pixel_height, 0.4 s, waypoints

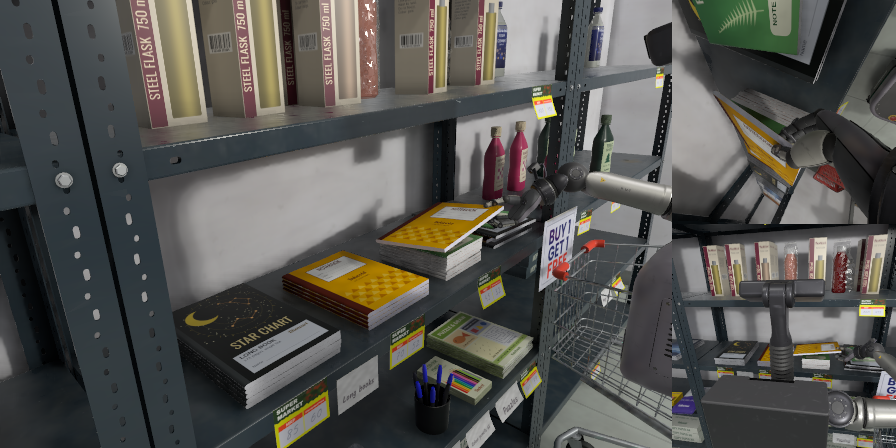R 341 336 1063, -98 -19 -6, -19 98 0, 5, tips 13 39 103, 16 56 105, 3 56 104, -10 55 102. Base. Camera 459, -2 32 95, 100 5 0

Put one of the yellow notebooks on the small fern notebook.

R485215099500500492495t501515492i500490497m500497499r500498500 B500500500
